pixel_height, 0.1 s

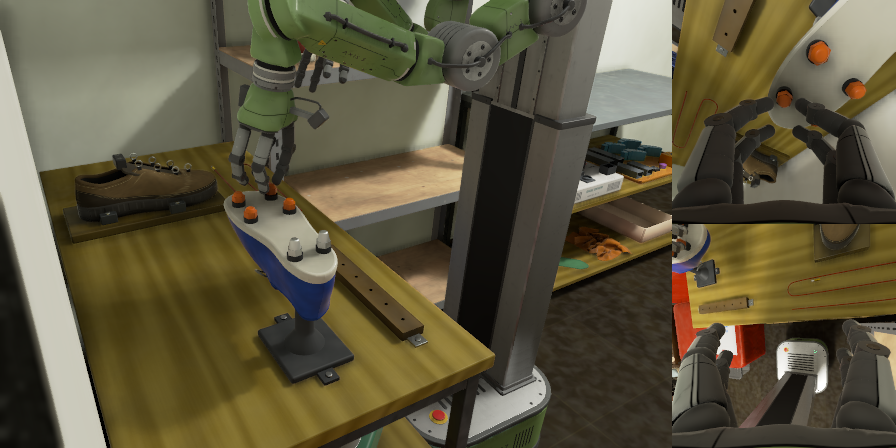R -29 270 1168, -18 87 -45, -44 34 83, 126, tips 18 -74 147, 18 74 147, -18 74 147, -18 -74 147. L -111 335 788, -17 98 6, -40 -1 -92, 23, tips 18 19 146, 18 -19 147, -18 -18 146, -18 19 146. Base. Camera 538, 1 47 88, 100 -2 0

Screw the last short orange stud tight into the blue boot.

R319079268500500500500 L258178202501443500500t500500500i500500500m500500500r500500500
